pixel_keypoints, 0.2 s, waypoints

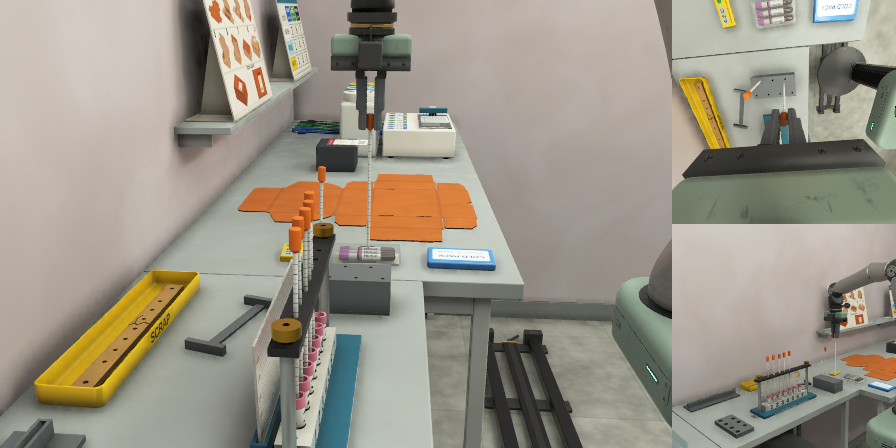R 50 -149 1002, 0 95 30, 100 3 -9, 11. Camera 442, 0 -95 -30

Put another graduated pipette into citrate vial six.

R524178462514312462532313463
